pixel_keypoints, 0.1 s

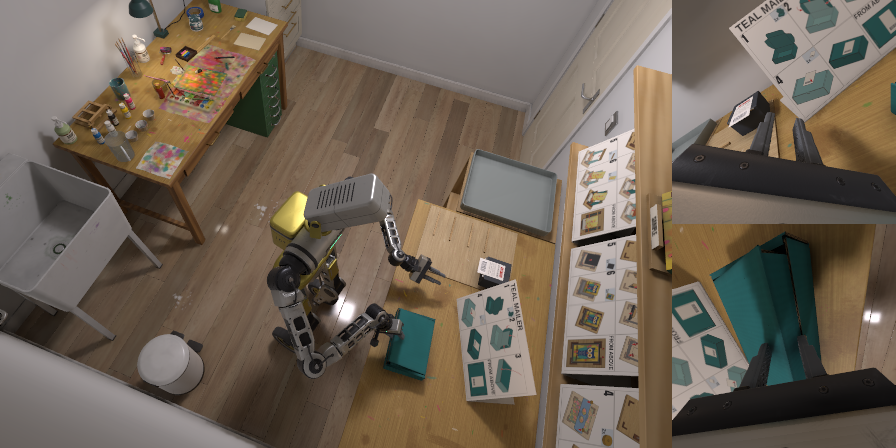R 242 446 1614, 47 57 68, -84 4 54, 38. L 444 234 1722, 90 44 6, -44 86 27, 27. Base. Camera 2499, 6 -50 -86

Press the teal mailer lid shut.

R549647497566666501550662502 L585555507606580511612567507 B500500500
